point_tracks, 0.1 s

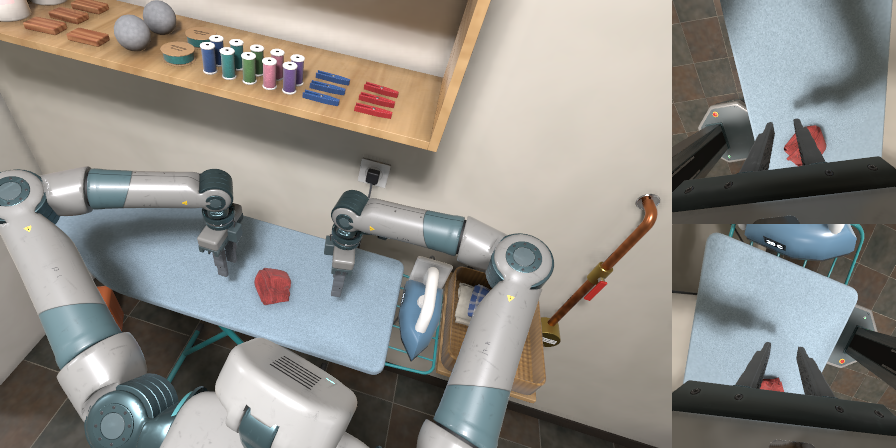R 3 151 1043, -12 69 71, -7 71 -70, 47. L -277 104 1035, -10 67 73, 28 -69 67, 36. Base. Camera 1844, 11 -68 -72
0: (342.1, 252.0, 0.957)
1: (337.0, 271.5, 1.066)
2: (335.1, 292.8, 1.019)
10: (221.4, 232.9, 0.947)
11: (231.4, 255.6, 1.054)
12: (221.2, 272.1, 1.017)
base: (0.000, 0.000, 0.000)

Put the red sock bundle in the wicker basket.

0: (323.7, 242.1, 0.976)
1: (320.4, 262.9, 1.085)
2: (318.1, 283.2, 1.037)
10: (198.4, 221.3, 0.957)
11: (211.4, 246.2, 1.062)
12: (197.4, 260.8, 1.025)
